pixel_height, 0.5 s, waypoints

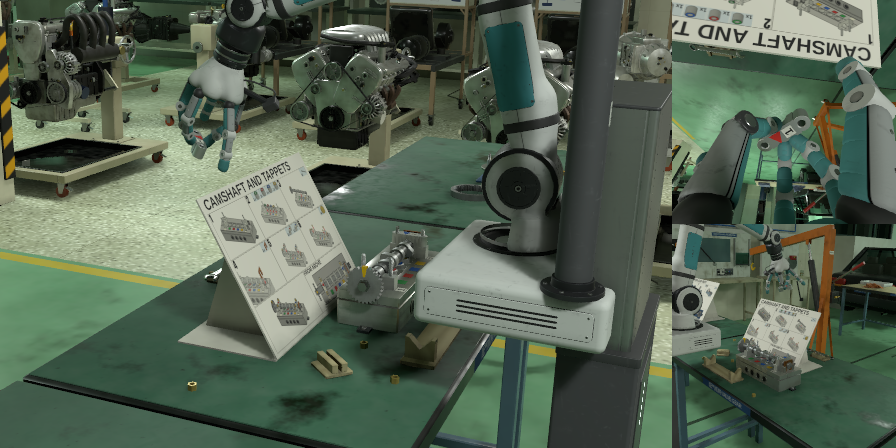R -235 330 1623, -38 91 14, -87 -31 -39, 15, tips 0 -17 146, 89 -28 145, 8 12 145, -8 12 145, -100 -32 140. Base. Camera 674, 1 29 96, 100 -3 0

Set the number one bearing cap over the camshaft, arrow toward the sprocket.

R267142332528423477486t500524484m497481489r504480488l500500500
